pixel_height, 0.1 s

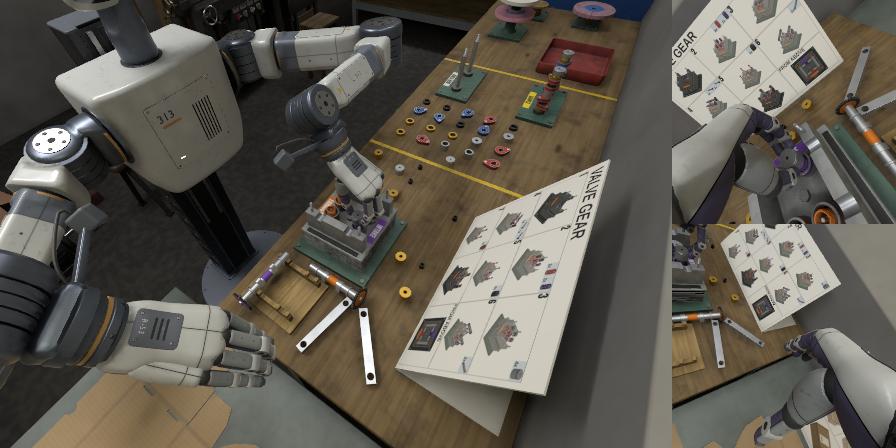R -170 405 112, 0 100 0, 100 0 6, 96, tips 15 -12 123, 21 106 124, 4 106 125, -13 107 122, -28 104 102. L 14 519 408, 0 100 0, -80 0 61, 20, tips 15 -29 125, 24 -64 125, 7 -64 125, -10 -42 57, -22 -41 53. Camera 657, -5 80 60, 100 6 0

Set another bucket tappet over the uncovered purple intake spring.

R219349252t500500500i500500500r500500500l500500500 L358214135500500500485t500493498i500503499m500504499r500500500l500500500
